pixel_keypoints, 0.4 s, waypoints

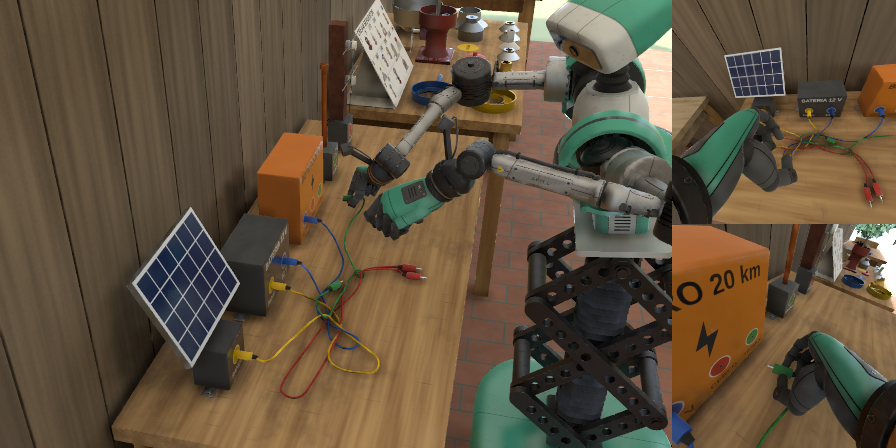R 33 -53 1862, -42 76 50, 3 -54 84, 3, tips 18 33 107, 19 58 108, 7 45 63, -10 43 56, -22 42 51. L 104 3 1367, -8 54 83, 98 -11 17, 15, tips 17 -26 107, 17 -68 108, 7 -44 74, -10 -40 66, -22 -39 60. Base. Camera 1807, 0 -85 -53

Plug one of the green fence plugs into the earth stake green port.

R541409497518467503520463499t501507496i502491495m500500500r500499500l501499500 L567442500568499500546502500t500500500i500500500m500500500r500500500l500500500 B500500500
